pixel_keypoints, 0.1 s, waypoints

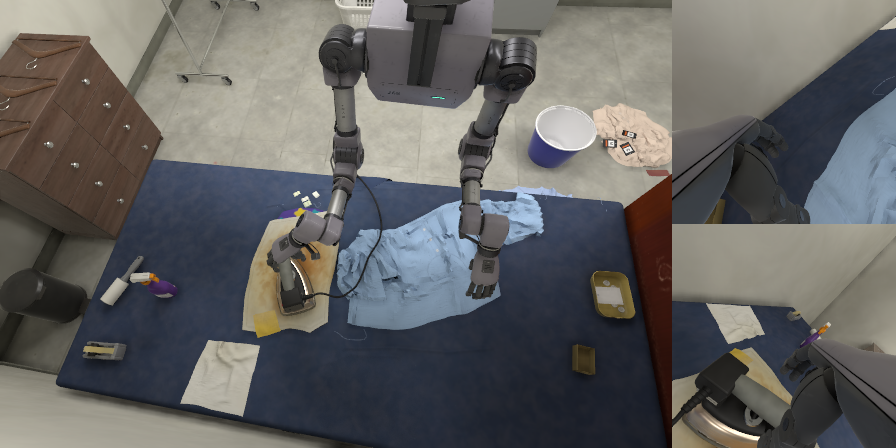R -156 132 1235, 8 43 90, -95 30 -6, 78, tips 15 0 124, 25 93 125, 5 93 125, -15 93 122, -38 92 108. L 440 184 1189, 8 42 90, 16 -90 40, 75, tips 15 -2 124, 25 -92 125, 5 -92 125, -15 -91 122, -37 -91 108. Base. Camera 1418, -8 -42 -90

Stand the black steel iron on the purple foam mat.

R447535496469547497438562497t500500500i500500500m500501500r500500500l500500500 L644566500633560502633606498t500500500i501500500m500499500r500500500l500499499 B500500500
